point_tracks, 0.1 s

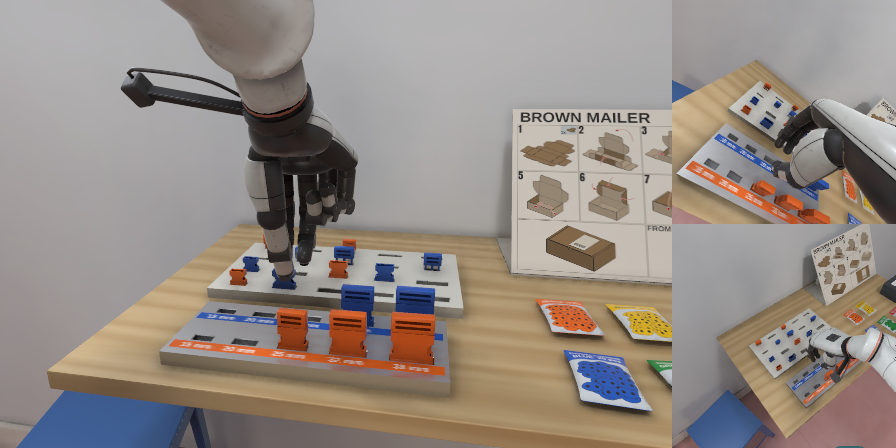R -56 39 565, 2 94 34, 18 -33 93, 23, tips 21 44 176, 34 89 178, 9 88 178, -14 57 91, -31 56 82. Base. Camera 318, -1 -96 -30
0: (283.2, 157.4, 0.524)
1: (283.8, 262.2, 0.545)
2: (293.3, 248.3, 0.584)
3: (0.021, 0.044, 0.176)
4: (0.034, 0.089, 0.178)
5: (0.009, 0.088, 0.178)
6: (-0.014, 0.057, 0.091)
7: (-0.031, 0.056, 0.082)
base: (0.000, 0.000, 0.000)

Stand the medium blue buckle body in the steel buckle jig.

0: (280.2, 158.2, 0.574)
1: (280.7, 254.3, 0.594)
2: (289.9, 242.0, 0.634)
3: (0.021, 0.045, 0.176)
6: (-0.014, 0.057, 0.093)
7: (-0.030, 0.056, 0.084)
